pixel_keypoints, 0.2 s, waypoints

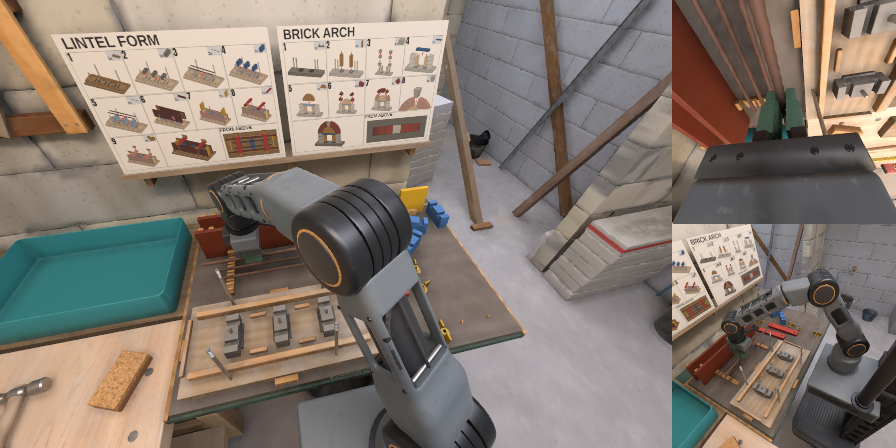R -201 75 668, 0 72 69, 22 68 -70, 9. Base. Head -12 44. Camera 677, 0 -72 -69

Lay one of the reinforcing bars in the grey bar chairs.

R398476409412531416412541424
